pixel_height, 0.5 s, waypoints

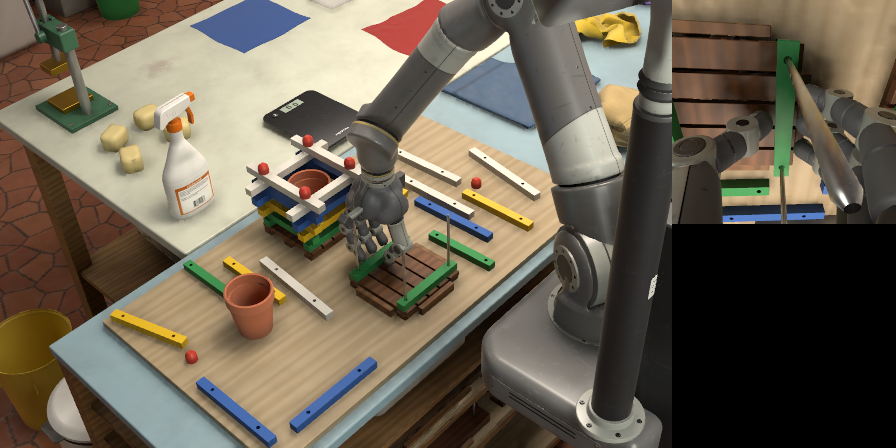R -17 1179 1323, -3 100 3, -70 -5 71, 22, tips 0 -23 175, 30 22 178, 0 22 178, -30 22 178. Base. Camera 1244, -6 64 77, 100 9 0

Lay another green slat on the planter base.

R378236095500503500506t500497500i500502500m500502500r500502500 B500500500
